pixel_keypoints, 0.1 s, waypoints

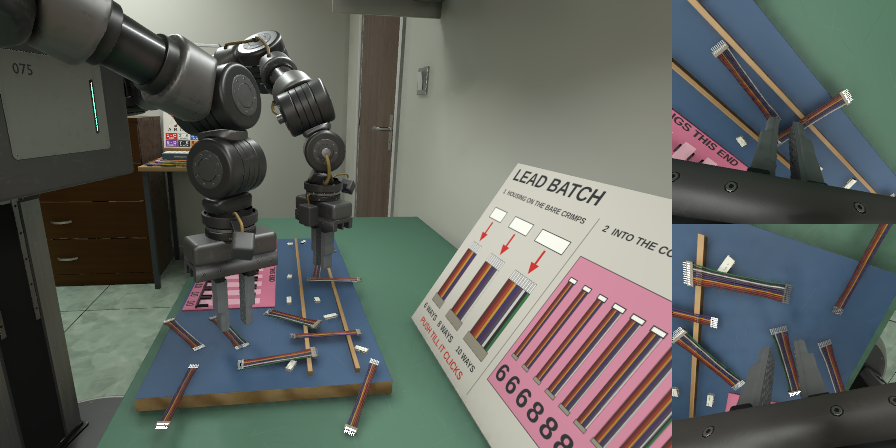R -140 129 545, -3 96 28, -80 14 -58, 23. L -26 69 757, -2 96 27, 67 22 -71, 13. Camera 339, 2 -96 -28

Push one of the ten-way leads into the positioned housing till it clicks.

R395517504414633505385646505 L499459562500550556496541563
